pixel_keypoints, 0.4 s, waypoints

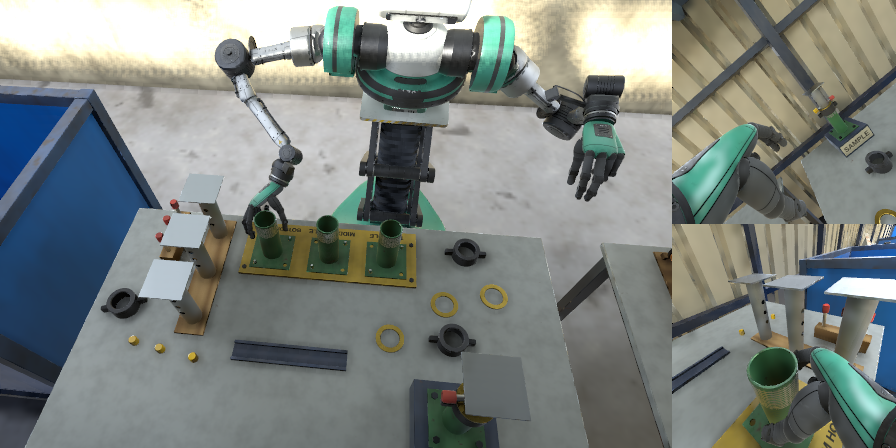R -192 18 1175, 17 96 24, -97 20 -13, 79, tips 15 0 124, 23 93 125, 6 94 126, -10 41 64, -22 40 58. L 520 -82 890, -10 89 44, 22 -41 88, 78, tips 15 0 125, 23 -94 126, 6 -94 126, -10 -40 66, -22 -39 60. Base. Camera 1074, -1 -58 -81

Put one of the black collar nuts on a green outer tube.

R422442498447498497415508498t500501500i500499500m500500500r500499502l500500501 L757364506729432512743459503t500509500i500494501m500492500r500500499l500500500 B500500500
